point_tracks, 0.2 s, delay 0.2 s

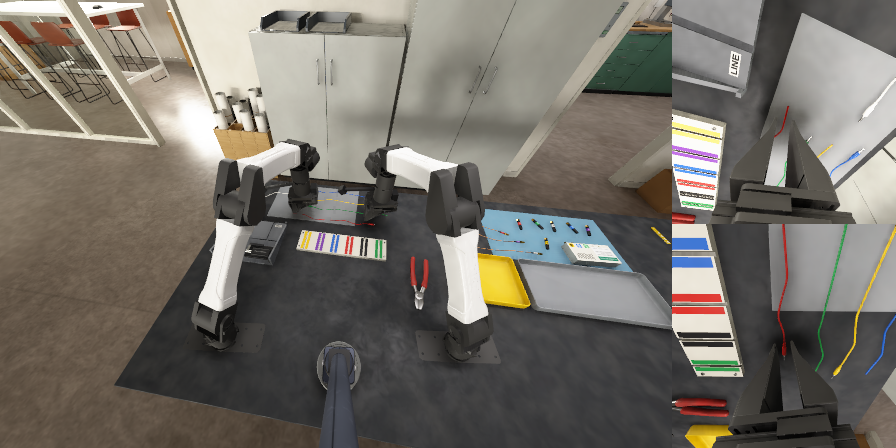R 108 -27 807, 0 65 76, -6 -76 65, 18. L -156 -57 840, 2 64 77, 1 -77 64, 18. Camera 641, 0 -65 -76
0: (368.7, 190.2, 0.716)
1: (365.7, 219.6, 0.795)
2: (364.1, 211.8, 0.819)
10: (287.6, 183.1, 0.748)
11: (294.0, 204.1, 0.853)
12: (292.7, 211.6, 0.828)

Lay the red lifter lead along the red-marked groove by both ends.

0: (367.8, 195.8, 0.733)
1: (364.9, 223.8, 0.813)
2: (363.4, 216.0, 0.837)
10: (289.3, 186.6, 0.766)
11: (295.1, 207.2, 0.869)
12: (293.7, 214.5, 0.845)
